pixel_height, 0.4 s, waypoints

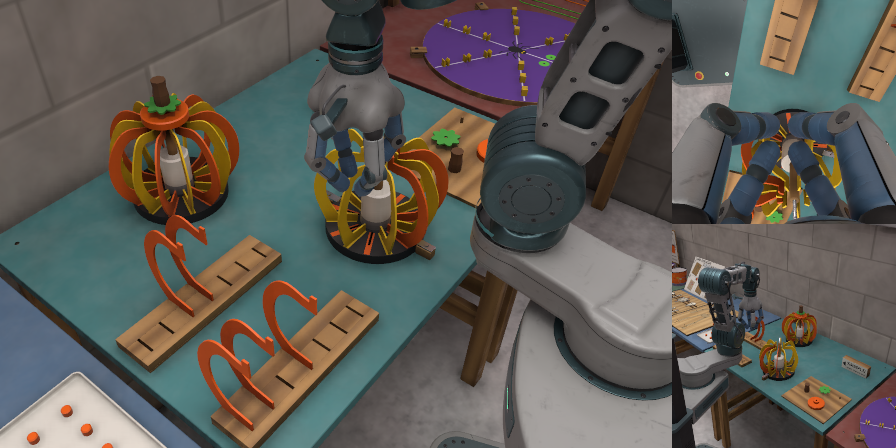R 29 513 636, 3 100 0, -40 2 92, 19, tips 0 -19 158, 19 0 157, 0 19 157, -19 0 158. Base. Camera 748, 0 69 73, 100 -1 0

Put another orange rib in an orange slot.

R295237218493528489501t500500500i500500500m500500500r500500500 B500500500
